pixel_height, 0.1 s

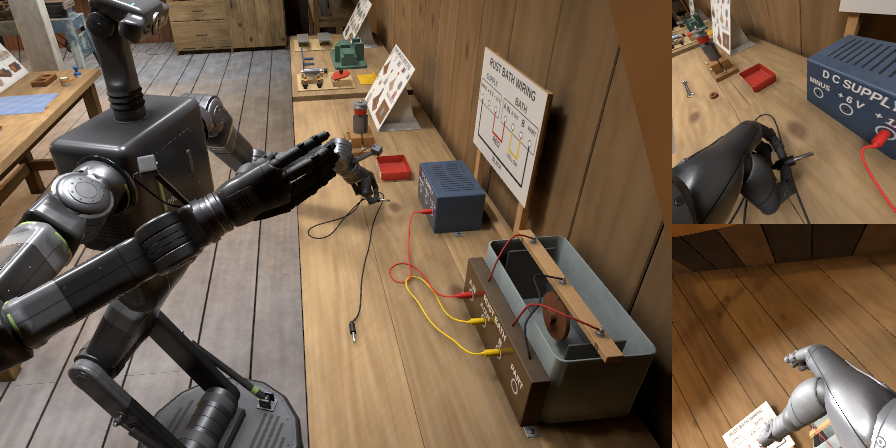R -70 317 688, 49 -9 87, 77 -43 -48, 96, tips 15 -12 123, 21 106 124, 4 106 125, -13 107 122, -28 104 102. L 94 783 1311, 35 91 -23, -23 -16 -96, 2, tips 19 -34 106, 20 -57 108, 7 -46 62, -10 -43 56, -22 -42 51. Base. Camera 840, -2 55 84, 100 3 0

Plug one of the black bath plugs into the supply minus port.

R294149523 L378193056500482502498t501492496i501509495m500500500r500500500l500500500
